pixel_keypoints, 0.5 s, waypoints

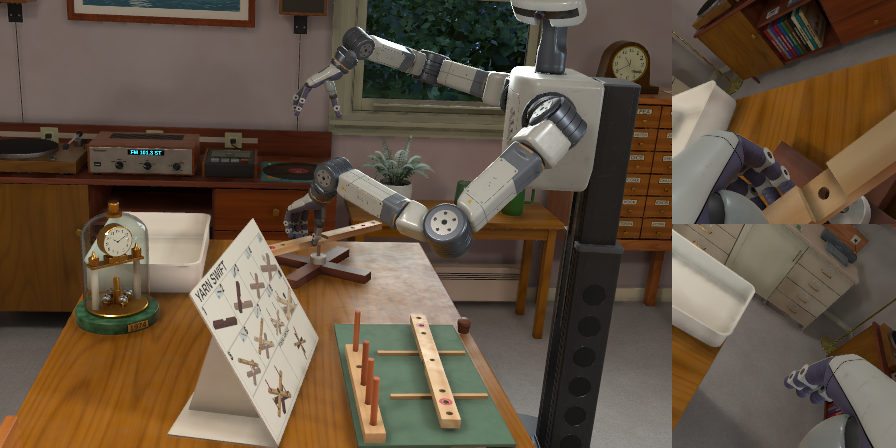R -51 -314 2243, -5 95 30, -100 -6 2, 96, tips 15 -12 123, 21 106 124, 4 106 125, -13 107 122, -28 104 102. L -69 36 2023, -5 95 31, 63 27 -73, 27, tips 15 -26 124, 21 -68 125, 4 -68 125, -13 -67 121, -28 -65 109. Base. Camera 747, 5 -95 -30

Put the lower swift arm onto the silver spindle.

R483269500 L474456501476526504469521499t501477493i500514496m500505498r500503499l500500500 B500500500
